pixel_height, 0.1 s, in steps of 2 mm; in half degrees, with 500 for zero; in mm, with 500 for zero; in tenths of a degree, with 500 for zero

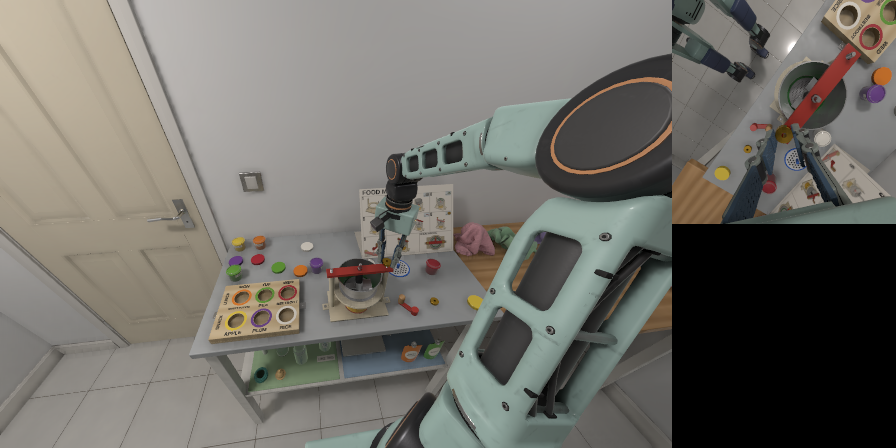R 154 476 475, 0 100 0, -86 0 51, 27. Base. Camera 1558, 0 59 81, 100 0 0

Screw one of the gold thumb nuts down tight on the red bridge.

R387256540500500500492 B500500500
